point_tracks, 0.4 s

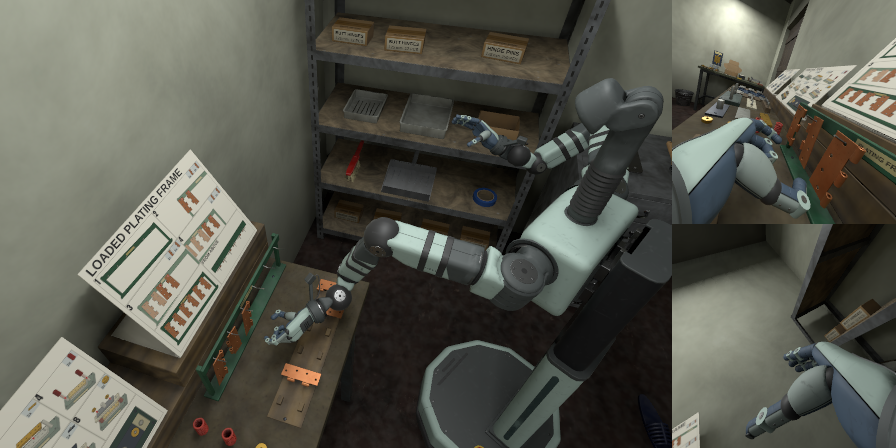R 392 -285 1323, -92 14 -36, -27 -90 34, 81, tips 13 -10 103, 18 89 104, 3 90 105, -11 90 102. L -177 271 1126, -95 13 29, 15 -63 76, 36, tips 12 -6 94, 13 -73 94, 5 -36 62, -8 -34 55. Base. Camera 1103, -1 -69 -73
0: (493.9, 127.6, 1.367)
1: (469.1, 143.6, 1.306)
2: (457.0, 116.5, 1.341)
3: (0.013, -0.010, 0.103)
4: (0.018, 0.089, 0.104)
5: (0.003, 0.090, 0.105)
6: (-0.011, 0.090, 0.102)
10: (309.9, 323.8, 1.091)
11: (269.9, 318.3, 1.147)
12: (264.1, 335.6, 1.105)
13: (0.012, -0.006, 0.094)
14: (0.013, -0.073, 0.094)
15: (0.005, -0.036, 0.062)
16: (-0.008, -0.034, 0.055)
base: (0.000, 0.000, 0.000)

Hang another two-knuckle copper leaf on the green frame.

0: (494.0, 127.5, 1.367)
1: (469.2, 143.5, 1.306)
2: (457.1, 116.4, 1.341)
10: (312.8, 326.4, 1.029)
11: (291.5, 338.9, 1.122)
12: (285.7, 357.1, 1.079)
13: (0.012, -0.007, 0.094)
14: (0.012, -0.073, 0.095)
15: (0.005, -0.036, 0.063)
16: (-0.008, -0.034, 0.056)
